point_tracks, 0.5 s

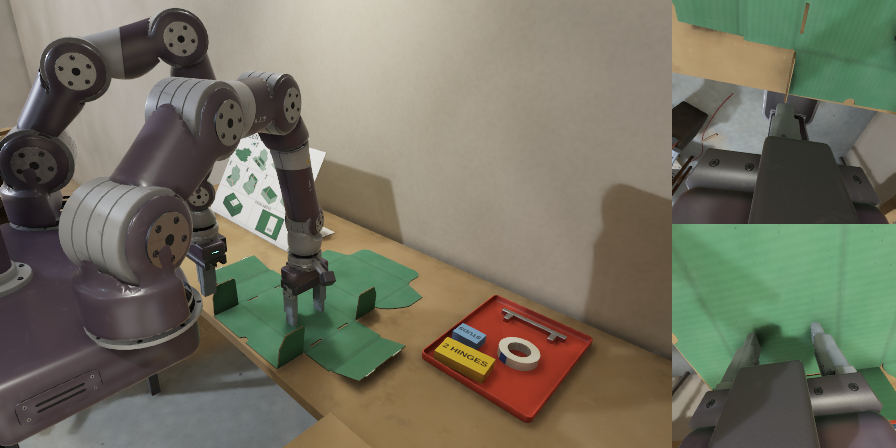R -67 194 973, -2 91 42, 71 -28 65, 69. L -274 139 944, -1 91 42, 70 31 -64, 0. Base. Camera 1396, 2 -91 -41
0: (304.1, 263.6, 0.923)
1: (289.0, 319.2, 0.945)
2: (319.2, 302.8, 1.002)
10: (201.1, 237.6, 0.894)
11: (209.8, 289.4, 0.938)
12: (205.0, 285.7, 0.950)
base: (0.000, 0.000, 0.000)

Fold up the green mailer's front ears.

0: (303.5, 266.5, 0.925)
1: (288.5, 321.8, 0.947)
2: (318.9, 305.2, 1.004)
10: (219.8, 224.3, 0.916)
11: (227.4, 275.6, 0.959)
12: (222.4, 272.1, 0.972)
